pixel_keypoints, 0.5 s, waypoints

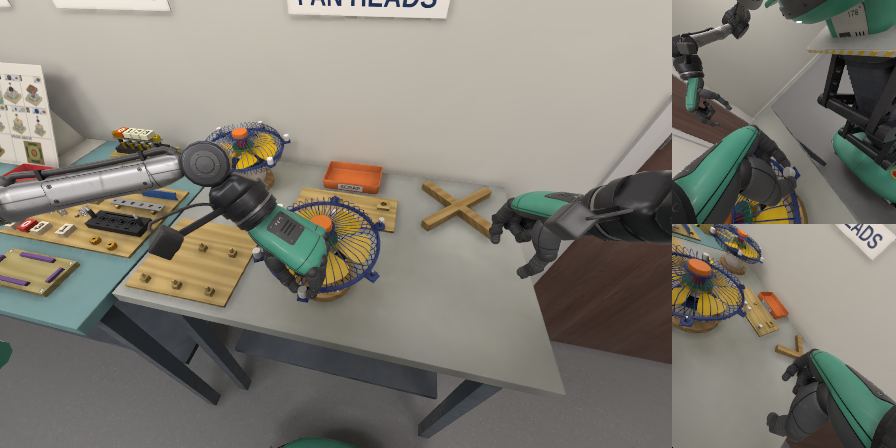R 264 43 426, 1 70 71, -21 -69 69, 32, tips 15 14 124, 15 79 125, 6 44 74, -10 40 66, -21 39 60. L -49 100 427, 5 70 71, -92 -25 30, 6, tips 15 -31 124, 16 -58 126, 7 -45 63, -10 -43 56, -22 -41 51. Base. Head 13 42. Camera 512, -1 -70 -72

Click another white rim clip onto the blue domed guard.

R714449499681560504662523497t500500500i500500500m500500499r500500500l500500500 L454518501456590504477602497t500506500i499491499m500501506r501502505l500502505 B500500500
